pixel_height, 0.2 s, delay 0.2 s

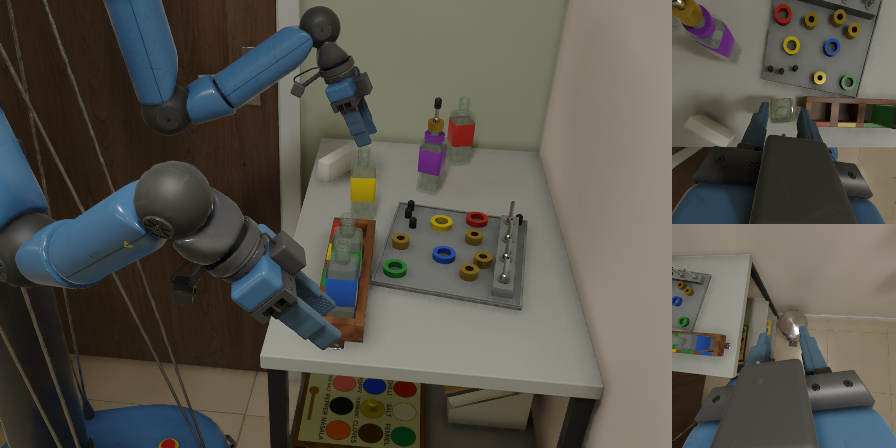R -4 534 627, 66 74 8, 12 0 -99, 42. L 71 618 1286, 41 91 -10, -24 0 -97, 42. Base. Camera 807, 1 54 84, 100 -2 0

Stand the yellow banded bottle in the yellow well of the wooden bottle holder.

R321320273 L364140175500499500500 B500500500
